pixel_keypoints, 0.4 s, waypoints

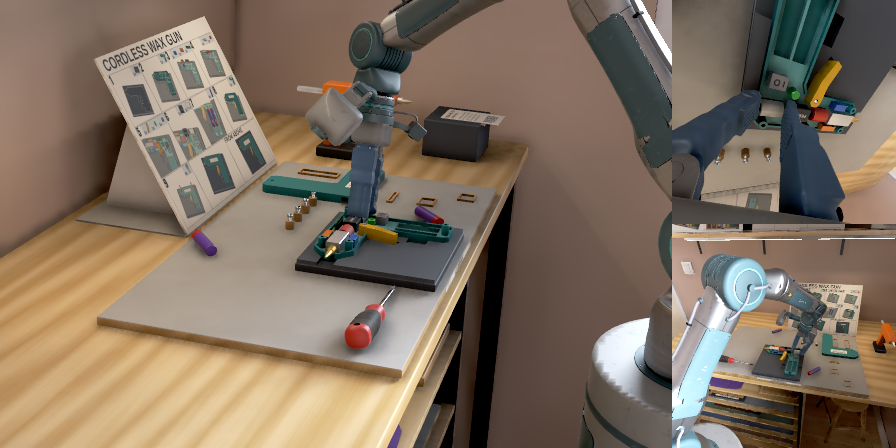R 36 -23 1725, -13 99 5, -24 1 -97, 30. Base. Camera 628, 5 -94 -35

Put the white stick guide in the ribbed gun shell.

R532342496526459495519459497 B500500500
